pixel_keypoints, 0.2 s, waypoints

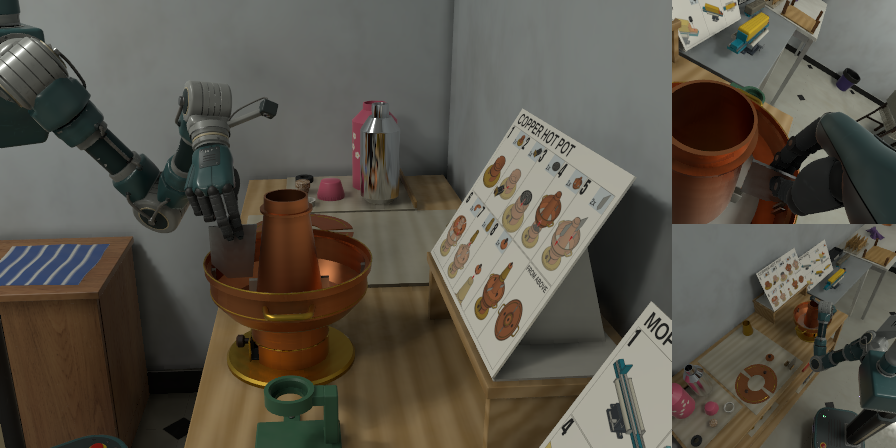R -163 10 1121, 18 94 30, 1 30 -95, 0, tips 15 40 124, 23 52 125, 7 53 125, -11 43 56, -22 42 51. Base. Camera 623, -1 -94 -34

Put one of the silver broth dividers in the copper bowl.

R380406502400510502398516502t501514494i498490496m498493497r500500500l500500500 B500500500
